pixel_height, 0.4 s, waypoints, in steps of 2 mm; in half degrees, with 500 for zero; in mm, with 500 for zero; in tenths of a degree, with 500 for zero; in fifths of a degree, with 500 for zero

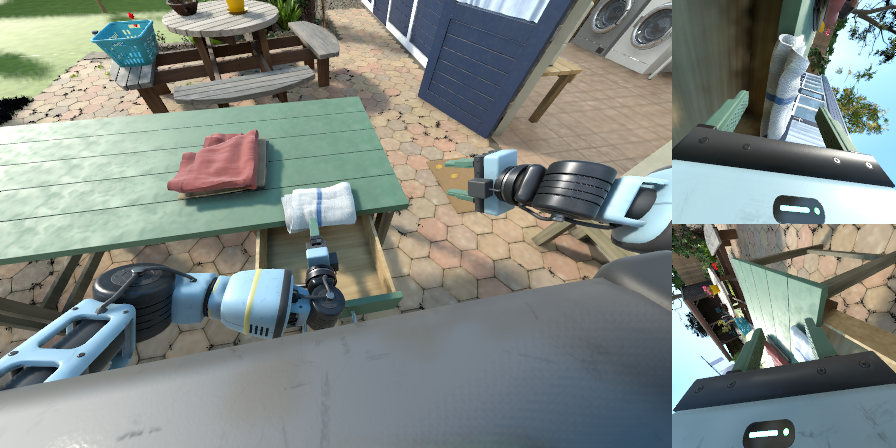R 266 357 377, -34 58 74, 24 81 -53, 56. L -55 514 319, -16 24 96, -4 -97 24, 94. Base. Head -10 55. Camera 1339, 0 82 57, 100 0 0

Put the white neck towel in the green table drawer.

R452177491500500500500 L317222407501498500500 E501500
